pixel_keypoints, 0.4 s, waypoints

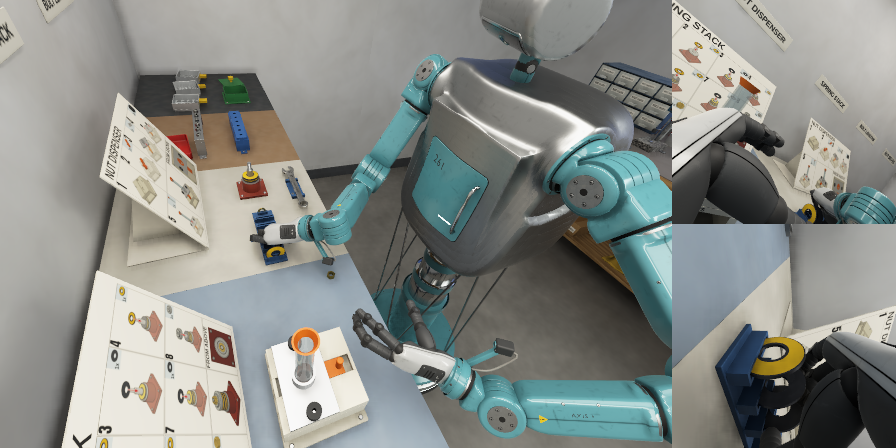R -181 34 828, -45 5 89, -89 3 -45, 33, tips 15 14 109, 15 80 110, 6 44 74. L 94 161 552, -40 -62 68, 88 -4 47, 96, tips 15 12 123, 21 -106 124, 4 -106 125. Base. Camera 641, 10 -72 -69

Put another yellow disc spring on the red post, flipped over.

R446516500442516498427518502t501505498i502492498m501500501 L588721500
